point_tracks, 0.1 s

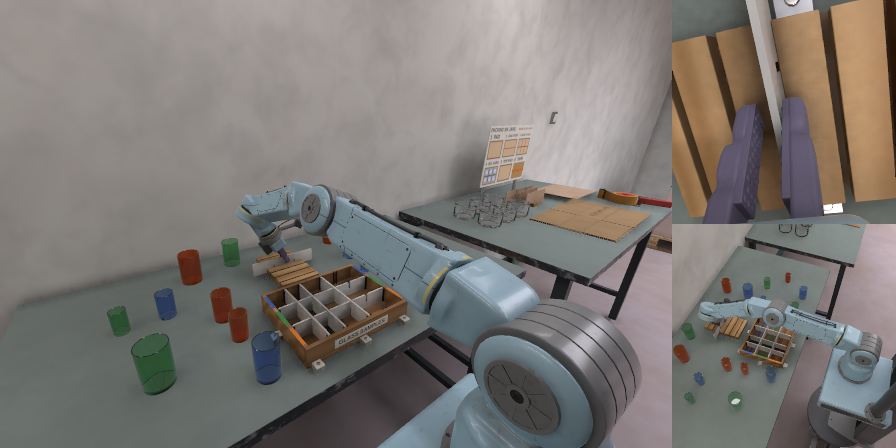R -159 107 949, 36 74 56, 58 29 -76, 13. Base. Camera 476, 1 -94 -35
0: (266.0, 229.1, 0.881)
1: (282.4, 254.8, 0.961)
2: (287.1, 258.8, 0.936)
base: (0.000, 0.000, 0.000)

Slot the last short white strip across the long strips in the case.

0: (265.8, 229.0, 0.880)
1: (283.1, 255.5, 0.955)
2: (286.0, 257.9, 0.940)
